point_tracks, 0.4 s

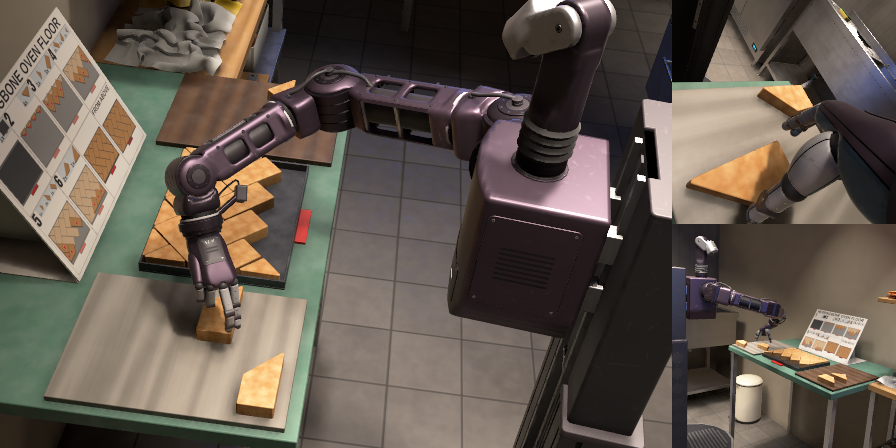R -175 120 1385, -8 75 66, 43 62 -66, 81, tips 13 -10 104, 20 87 105, 5 88 105, -8 34 56, -18 33 50. Base. Camera 1876, 8 -75 -65
0: (220.6, 243.8, 1.306)
1: (209.9, 279.7, 1.418)
2: (232.4, 324.1, 1.352)
3: (0.013, -0.010, 0.104)
4: (0.020, 0.087, 0.105)
5: (0.005, 0.088, 0.105)
6: (-0.008, 0.034, 0.056)
7: (-0.018, 0.033, 0.050)
base: (0.000, 0.000, 0.000)

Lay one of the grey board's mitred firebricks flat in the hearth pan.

0: (220.1, 257.6, 1.328)
1: (211.4, 296.2, 1.433)
2: (228.9, 331.5, 1.380)
3: (0.013, 0.004, 0.105)
4: (0.020, 0.076, 0.105)
5: (0.005, 0.076, 0.105)
6: (-0.008, 0.034, 0.055)
7: (-0.018, 0.033, 0.049)
